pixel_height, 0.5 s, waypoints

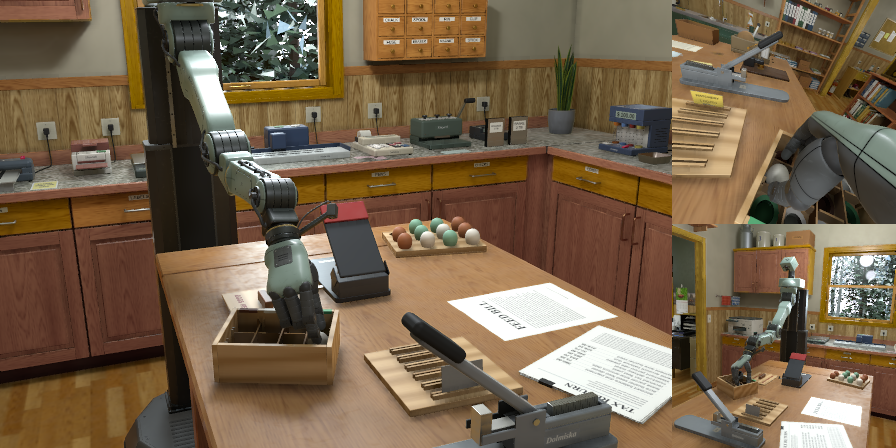R -44 502 1085, 30 95 -4, -9 -1 -100, 25, tips 19 26 149, 20 86 150, 8 53 89, -13 48 79. Base. Camera 574, -1 27 96, 100 2 0

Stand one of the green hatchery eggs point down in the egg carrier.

R339281141499492503501t500499500i500501500m500500500r500500500 B500500500
